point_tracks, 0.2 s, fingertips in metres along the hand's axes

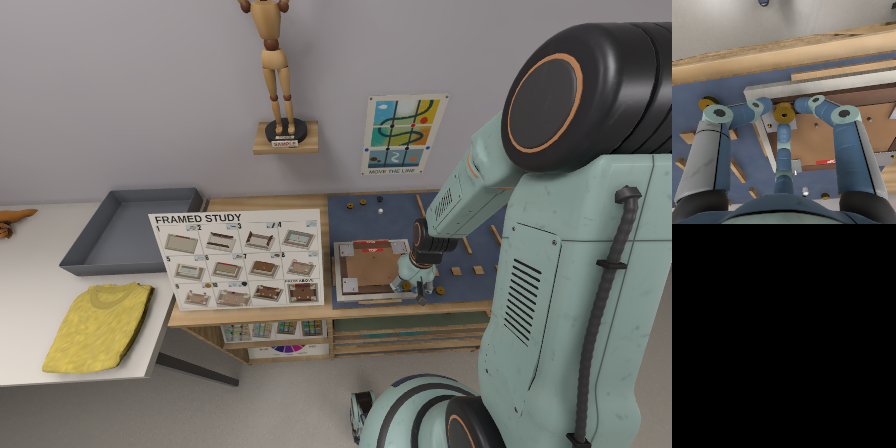R 205 176 720, 0 61 79, -82 -46 35, 31, tips 0 -24 146, 20 11 146, -20 12 146. Base. Camera 737, 0 -61 -80
0: (416.8, 263.8, 0.625)
1: (414.0, 288.7, 0.711)
2: (397.9, 279.1, 0.729)
3 thumb: (0.000, -0.024, 0.146)
4 index: (0.020, 0.011, 0.146)
5 middle: (-0.020, 0.012, 0.146)
base: (0.000, 0.000, 0.000)

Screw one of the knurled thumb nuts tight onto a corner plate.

0: (416.6, 263.8, 0.625)
1: (414.8, 284.9, 0.718)
2: (396.9, 282.7, 0.722)
4 index: (0.019, 0.011, 0.146)
5 middle: (-0.021, 0.012, 0.146)
